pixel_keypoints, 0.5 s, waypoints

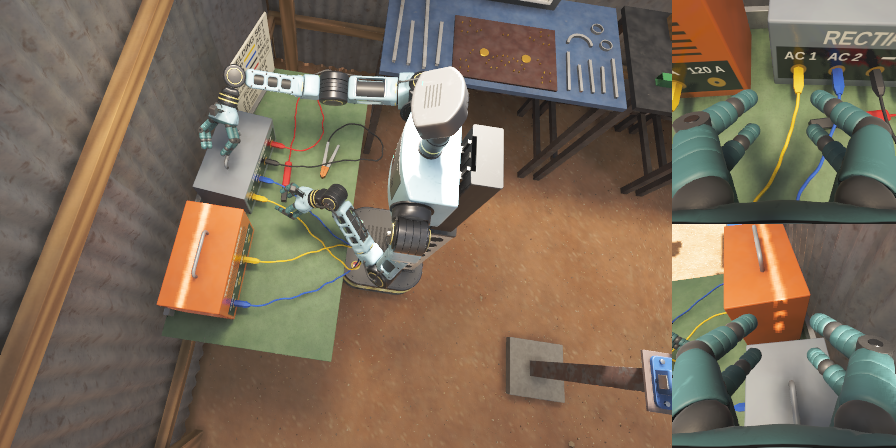R -371 -236 1178, -31 92 25, -94 -33 6, 45, tips 19 -31 131, 19 31 131, -19 31 131, -19 -31 131. L -179 -78 1314, -79 2 62, 22 -93 31, 46, tips 19 31 131, 19 -31 131, -19 -32 131, -19 31 131. Base. Camera 2204, 5 -31 -95

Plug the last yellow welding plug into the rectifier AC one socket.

done
